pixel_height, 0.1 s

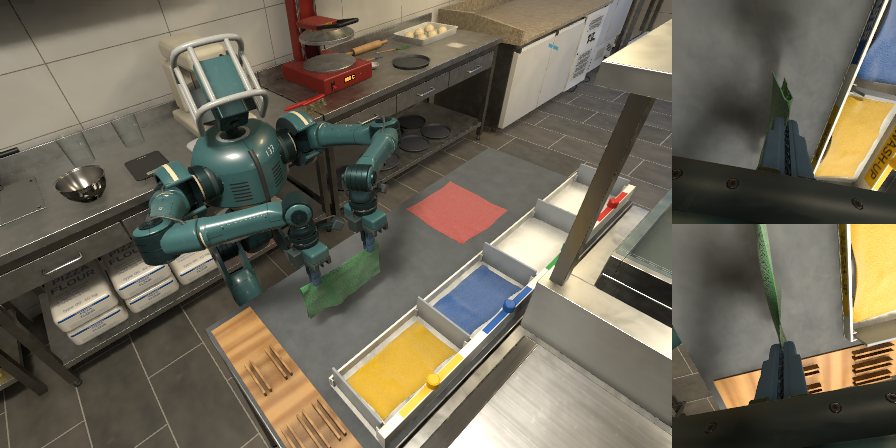R -113 692 597, 6 99 -9, 64 -11 -76, 2. L 24 691 700, 6 100 -7, 63 -9 -77, 2. Base. Camera 876, -6 65 75, 100 9 0

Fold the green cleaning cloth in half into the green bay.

R314278184500500500503 L368245184500500500503 B500516500
